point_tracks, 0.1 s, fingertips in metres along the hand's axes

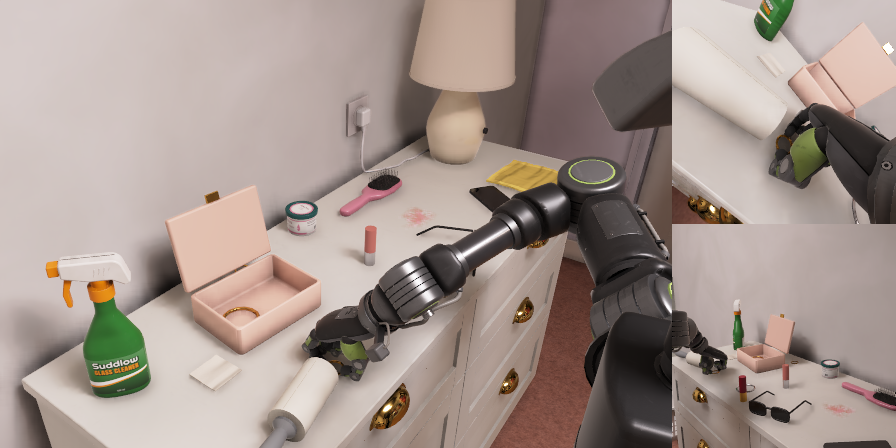R -2 222 928, -1 87 50, -84 -27 46, 15, tips 19 29 98, 21 70 98, 6 50 65, -12 46 59, -25 44 54. Camera 652, 1 -87 -50
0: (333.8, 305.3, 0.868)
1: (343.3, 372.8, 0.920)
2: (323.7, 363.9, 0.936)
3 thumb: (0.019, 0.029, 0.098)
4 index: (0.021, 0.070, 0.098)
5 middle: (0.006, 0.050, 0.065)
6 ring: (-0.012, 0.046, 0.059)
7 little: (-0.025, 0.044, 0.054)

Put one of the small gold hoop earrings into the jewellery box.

0: (333.1, 299.9, 0.864)
1: (338.3, 366.0, 0.919)
2: (326.9, 360.9, 0.928)
3 thumb: (0.019, 0.031, 0.096)
4 index: (0.021, 0.065, 0.096)
7 little: (-0.025, 0.044, 0.053)
